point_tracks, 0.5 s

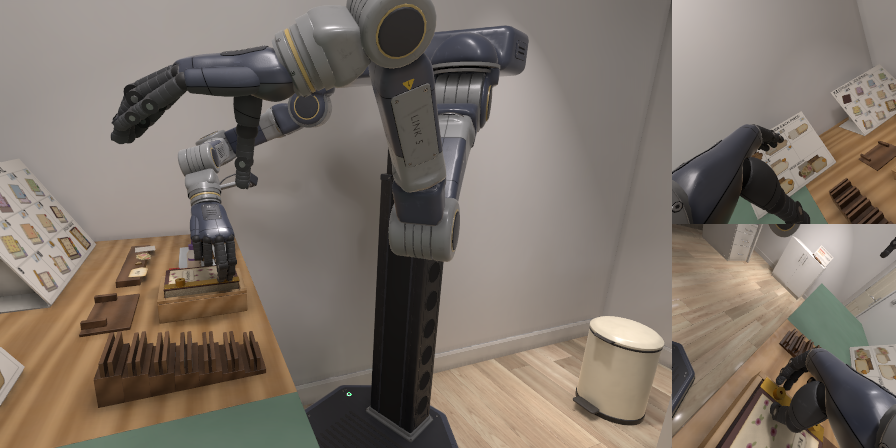R -227 95 759, -3 97 26, 47 24 -85, 25, tips 15 27 124, 23 67 126, 7 66 126, -10 41 66, -22 39 59. L -152 -74 398, -48 79 38, 87 40 27, 96, tips 15 12 123, 21 -106 124, 4 -106 125, -13 -107 122, -28 -104 102. Base. Camera 371, 2 -97 -25
0: (218.8, 212.2, 0.728)
1: (219.4, 266.7, 0.778)
2: (224.1, 274.4, 0.740)
3: (0.015, 0.027, 0.124)
4: (0.023, 0.067, 0.126)
5: (0.007, 0.066, 0.126)
6: (-0.010, 0.041, 0.066)
7: (-0.022, 0.039, 0.059)
10: (233.3, 42.4, 0.352)
11: (242.0, 177.1, 0.414)
12: (133.9, 127.2, 0.382)
13: (0.015, 0.012, 0.123)
14: (0.021, -0.106, 0.124)
15: (0.004, -0.106, 0.125)
16: (-0.013, -0.107, 0.122)
17: (-0.028, -0.104, 0.102)
base: (0.000, 0.000, 0.000)

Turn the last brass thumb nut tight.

0: (218.6, 212.0, 0.727)
1: (210.8, 270.0, 0.758)
2: (232.9, 271.0, 0.756)
4: (0.024, 0.066, 0.126)
5: (0.007, 0.066, 0.125)
10: (233.2, 42.4, 0.352)
11: (242.0, 177.1, 0.414)
12: (133.9, 127.3, 0.382)
